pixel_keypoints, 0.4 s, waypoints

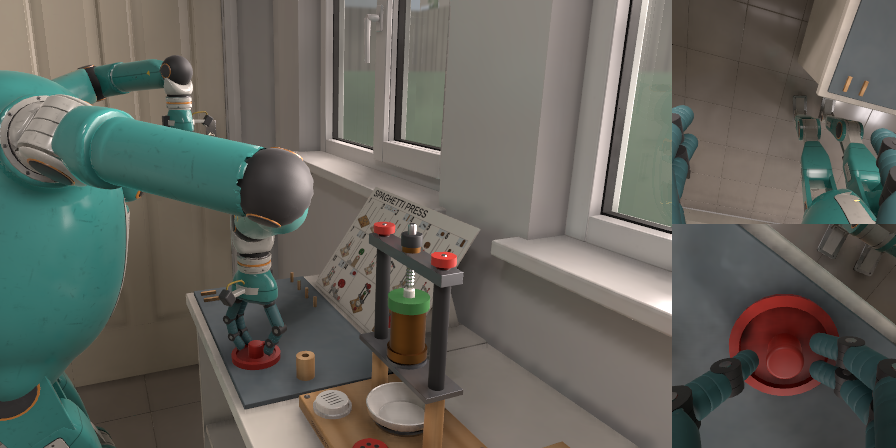R -147 219 1014, -2 96 28, -87 -15 47, 38, tips 0 -28 145, 12 27 146, -12 27 147. L -376 -134 1358, 0 97 26, 57 22 -79, 126, tips 0 75 145, 12 -74 147, -12 -74 147. Base. Camera 521, 1 -96 -27

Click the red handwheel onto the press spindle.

R418586500429681503410671497t500508500i500494500m500492500 L344344500 B500500500
